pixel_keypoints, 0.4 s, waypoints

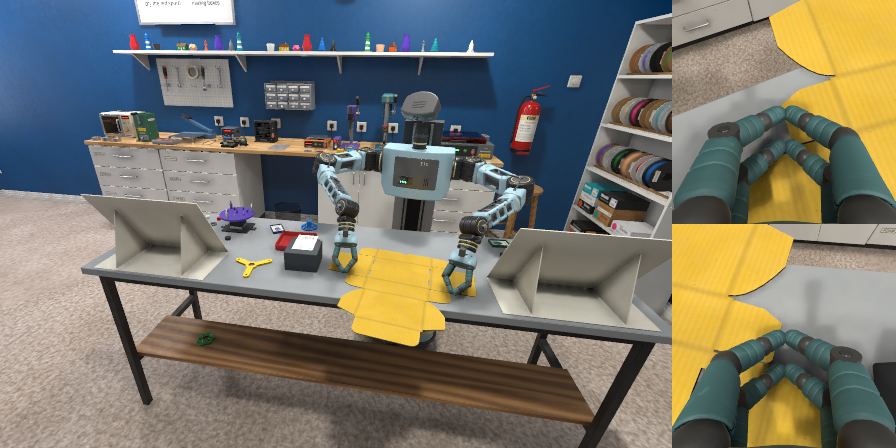R 30 157 1124, -5 97 -24, -100 -4 5, 0, tips 19 -5 130, 19 8 131, -19 7 130, -19 -6 130. L 374 211 1020, -35 93 -15, -84 -24 49, 0, tips 19 7 130, 19 -6 130, -19 -5 131, -19 8 130. Base. Camera 637, 2 -91 -42

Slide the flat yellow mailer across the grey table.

R509506547511553550506552549t500502499i500496499m500497499r500503499 L622533552607580555615584551t500498499i500503498m500504498r500498499 B500500500
